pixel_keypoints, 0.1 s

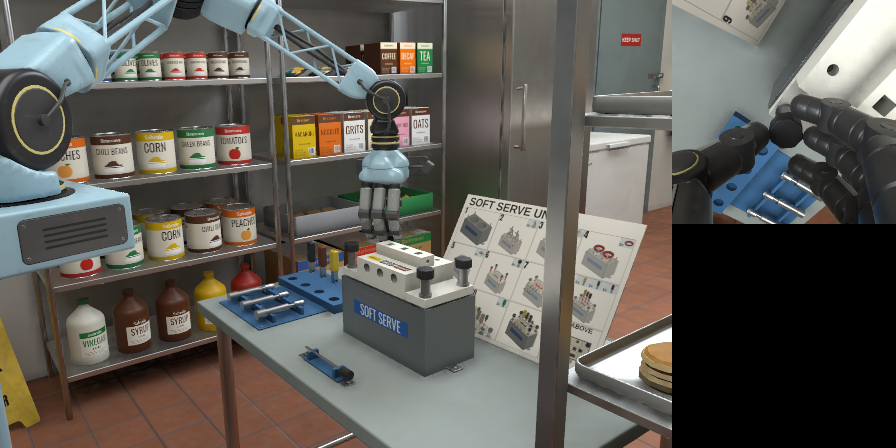R 110 11 1290, 3 97 24, -37 23 -90, 29, tips 0 -25 176, 30 14 175, 0 27 179, -30 15 176. Base. Camera 527, -3 -97 -23

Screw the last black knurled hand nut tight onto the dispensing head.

R548422499548499503551508495t500497499i500504500m500504500r500504501 B500500500
